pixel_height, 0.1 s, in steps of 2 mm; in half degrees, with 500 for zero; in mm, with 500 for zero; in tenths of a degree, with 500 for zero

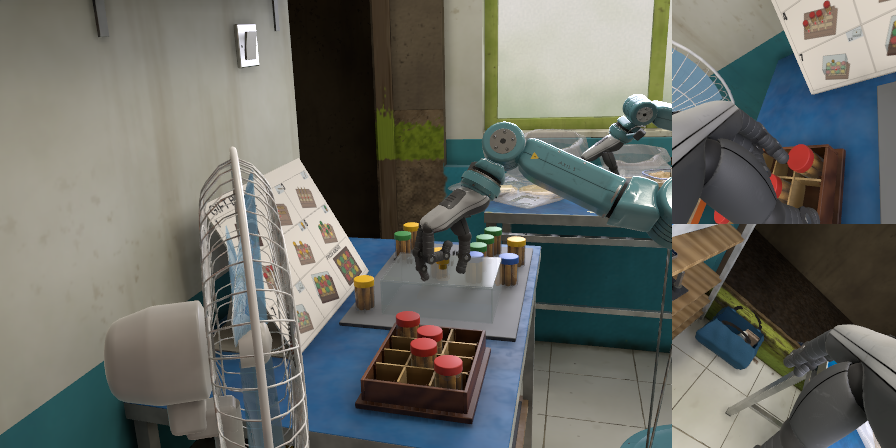R 680 431 1720, 5 100 -2, -91 6 41, 96, tips 15 -12 123, 21 106 124, 4 106 125. L 153 380 1013, -2 100 -1, 93 2 37, 34, tips 15 -13 124, 15 -80 126, 6 -44 74. Base. Camera 1300, -2 28 96, 100 6 0

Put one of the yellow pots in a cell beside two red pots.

R596185434500500500500 L441257460500502499501t500499500i500500500m500500500 B500500500
